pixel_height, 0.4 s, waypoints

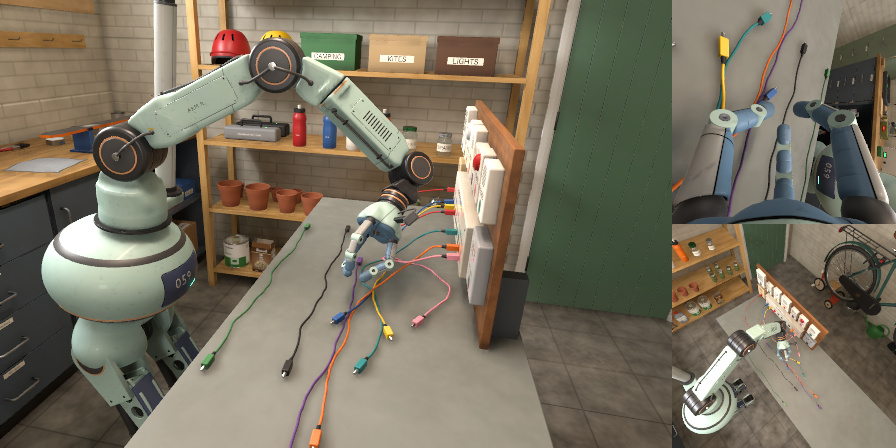R 49 393 769, -47 61 -64, -88 -39 27, 25, tips 0 -21 147, 18 10 147, -18 10 147. Base. Camera 477, 1 36 93, 100 -3 0

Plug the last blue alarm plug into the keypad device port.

R351289045503510501499t500500500i500500500m500500500 B500500500
